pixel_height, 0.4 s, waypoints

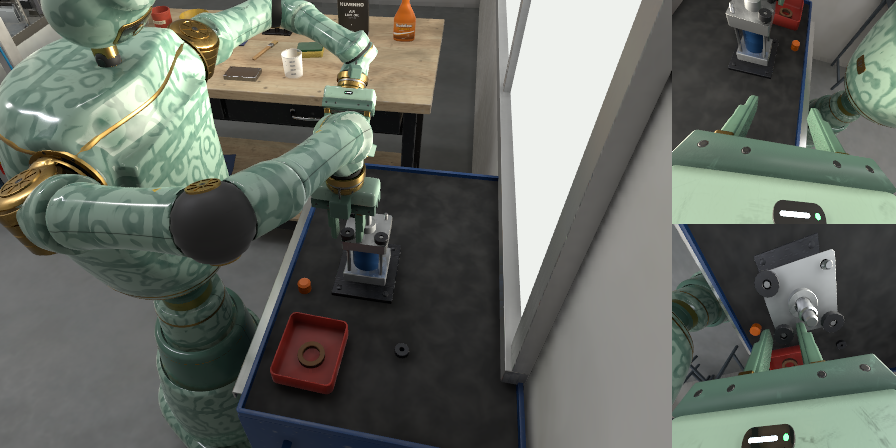R -12 652 626, 0 100 0, 96 0 -26, 34. L -17 643 887, -18 64 -75, -97 -1 22, 70. Base. Camera 795, -4 71 70, 100 5 0

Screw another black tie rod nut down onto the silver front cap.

R346231142501412501505 L342143152 B500500500
